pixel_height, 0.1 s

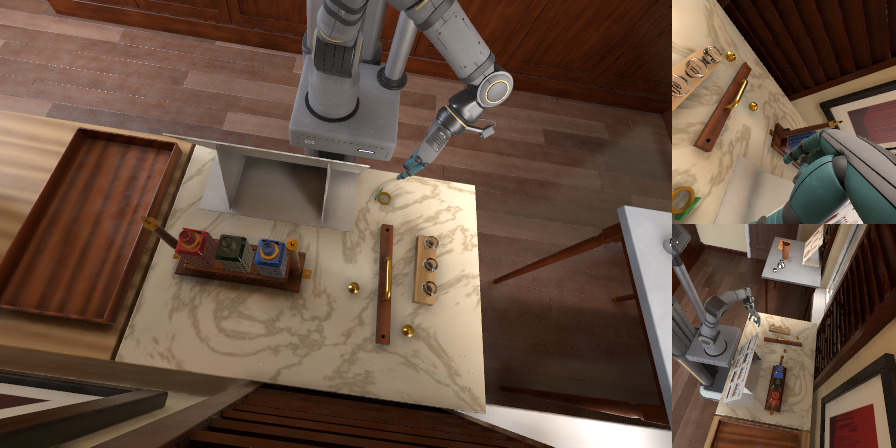R 216 594 404, -29 94 19, -55 0 -83, 46, tips 13 -1 104, 12 80 105, 6 36 62. Base. Camera 802, 7 92 39, 100 -8 0

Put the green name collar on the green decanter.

R400179123500500500499t500500500i500500500m500500500 B500500500
